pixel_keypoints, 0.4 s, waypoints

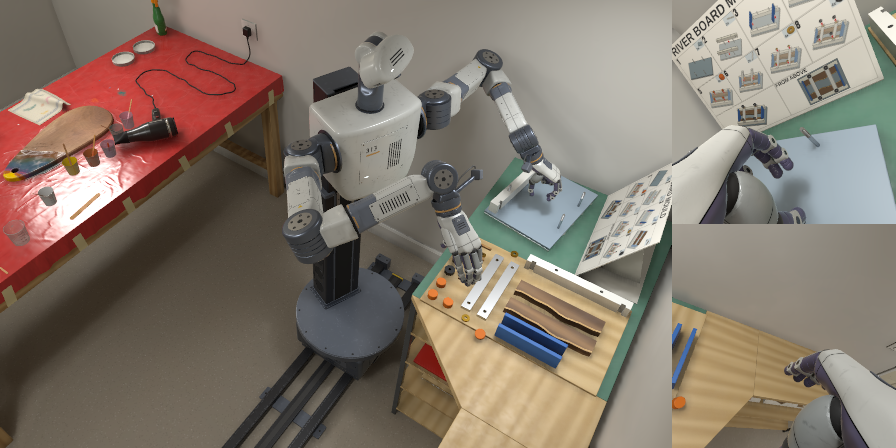R 295 87 1373, -1 67 74, 53 63 -57, 96, tips 15 -12 123, 21 106 124, 4 106 125, -13 107 122, -28 104 102. L 671 -97 1896, -2 69 73, -97 -19 15, 39, tips 15 -20 124, 24 -74 126, 6 -74 125, -10 -40 66, -21 -39 59. Base. Camera 2296, 1 -67 -74

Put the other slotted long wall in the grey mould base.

R631503500607530500638579500 L730456458711498456726495465t500501500i499499500r500500500l500500500 B500500500
